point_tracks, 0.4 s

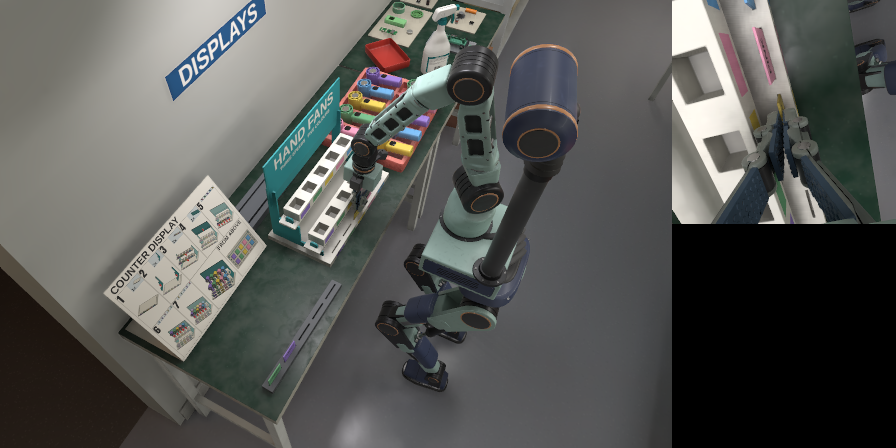R 70 -59 1526, -3 56 83, 88 41 -25, 2. Base. Camera 1266, 0 -59 -81
0: (361.0, 178.8, 1.427)
1: (354.9, 202.4, 1.529)
2: (361.3, 205.3, 1.523)
base: (0.000, 0.000, 0.000)

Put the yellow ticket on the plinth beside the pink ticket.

0: (361.0, 179.6, 1.428)
1: (355.1, 203.2, 1.530)
2: (360.9, 205.8, 1.525)
